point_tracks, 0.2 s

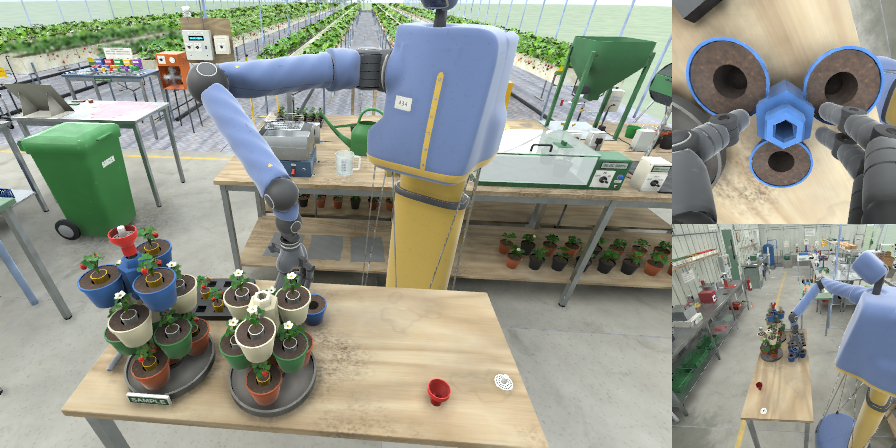R -136 214 1149, -1 84 55, 56 -45 69, 76, tips 0 -50 176, 15 48 178, -15 48 178. Base. Camera 895, 1 -84 -54
0: (290.9, 260.1, 1.084)
1: (283.4, 297.5, 1.116)
2: (302.4, 280.5, 1.182)
3: (0.000, -0.050, 0.176)
4: (0.015, 0.048, 0.178)
5: (-0.015, 0.048, 0.178)
base: (0.000, 0.000, 0.000)

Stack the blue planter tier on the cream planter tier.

0: (290.8, 260.1, 1.084)
1: (283.5, 297.5, 1.117)
2: (302.3, 280.6, 1.183)
3: (0.000, -0.048, 0.177)
4: (0.015, 0.046, 0.178)
5: (-0.015, 0.046, 0.178)
